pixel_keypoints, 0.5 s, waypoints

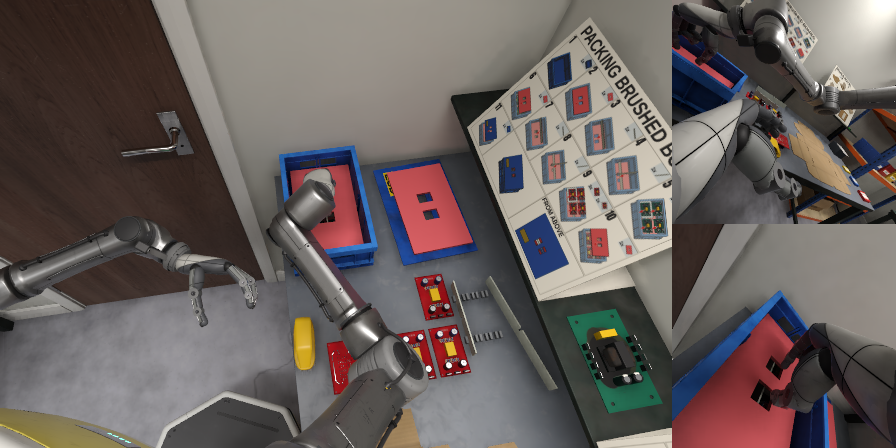R -28 -54 1019, 26 38 89, -17 -89 43, 22, tips 14 23 134, 16 76 136, 7 46 78, -11 44 69. L -223 175 830, 37 89 -25, -92 33 -19, 81, tips 11 -2 134, 24 -100 135, 6 -99 135, -11 -100 132. Base. Camera 1766, 0 -48 -88

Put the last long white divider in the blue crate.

R473431497489478496487453499t499498501i501506501m500501509r500499501 L373546500364642499415612501t500500500i500500500m500500500r500500500 B500500500
